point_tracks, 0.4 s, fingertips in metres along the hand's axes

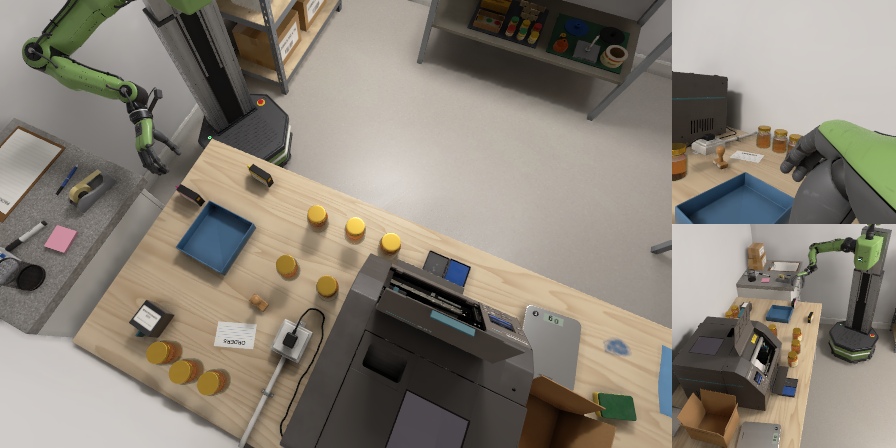R -526 -202 1115, 51 63 59, -14 73 -66, 74, tips 15 2 125, 21 91 126, 4 91 126, -12 92 122. Base. Camera 1172, -2 -35 -94
0: (137.9, 130.0, 1.045)
1: (176.3, 150.6, 1.146)
2: (162.8, 168.8, 1.084)
3 thumb: (0.015, 0.002, 0.125)
4 index: (0.021, 0.091, 0.126)
5 middle: (0.004, 0.091, 0.126)
6 ring: (-0.012, 0.092, 0.122)
base: (0.000, 0.000, 0.000)

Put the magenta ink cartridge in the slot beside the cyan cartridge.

0: (136.5, 133.3, 1.057)
1: (175.8, 152.3, 1.156)
2: (161.4, 171.5, 1.098)
base: (0.000, 0.000, 0.001)
